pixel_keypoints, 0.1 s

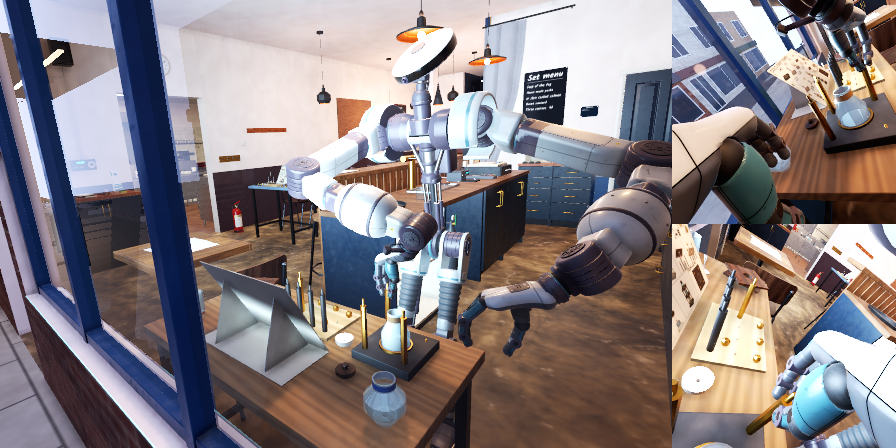R 164 210 1107, 4 96 26, -41 -22 88, 6, tips 21 45 153, 34 73 154, 8 69 154. L 338 261 785, -20 94 27, 96 25 -14, 68, tips 21 -14 153, 34 -102 155, 9 -102 154. Base. Camera 1338, -6 -97 -22

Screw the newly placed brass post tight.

R550546501551601504550597498t502519493i498491498m500493497 L668602500671682500628664501t500500500i500500500 B500500500
